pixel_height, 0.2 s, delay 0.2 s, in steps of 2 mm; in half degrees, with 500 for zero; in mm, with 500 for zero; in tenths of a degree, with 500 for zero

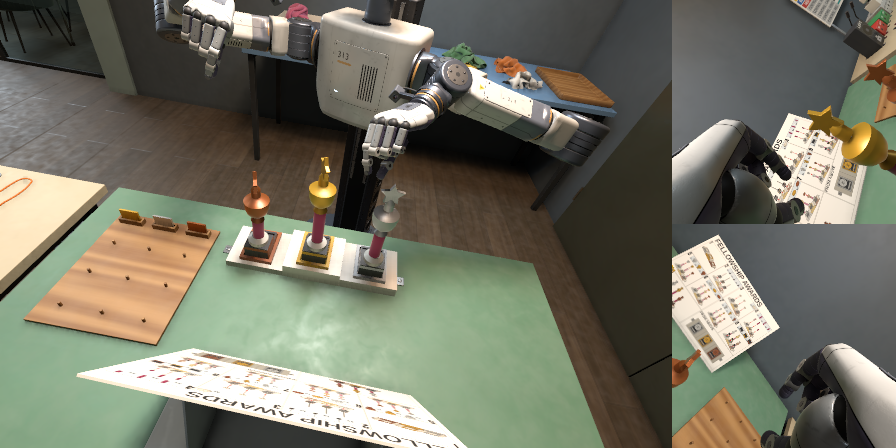R -206 246 640, -21 92 -34, 17 -31 -93, 22, tips 15 21 124, 15 73 126, 6 43 74, -10 40 66, -21 39 59. L 113 333 497, -20 81 -55, 77 48 42, 10, tips 15 -29 125, 16 -65 126, 6 -43 74, -10 -41 66, -21 -39 60. Base. Camera 1417, 8 69 72, 99 -12 0

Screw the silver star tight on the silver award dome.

R210069586500500500501t500499500i500500500m500500500r500500500l500500500 L381169543521468503501t500500500i500500500m500500500r500500500l501500500
